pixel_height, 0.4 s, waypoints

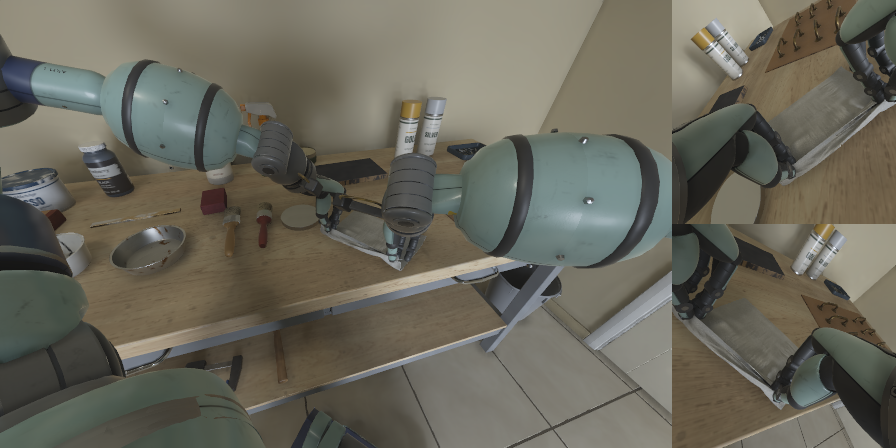R 110 326 331, 0 100 0, 41 0 91, 0, tips 15 40 125, 22 49 125, 7 51 126, -12 47 122. L -15 324 418, 0 100 -1, -65 -1 -76, 0, tips 16 -39 124, 21 -51 126, 7 -50 125, -12 -47 122. Camera 364, 0 61 79, 100 1 0

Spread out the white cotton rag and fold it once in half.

R388263025500500500500t505539478i496479489m497487493r500501500 L324233028499501500500t505463480i497524487m498510494r500500500
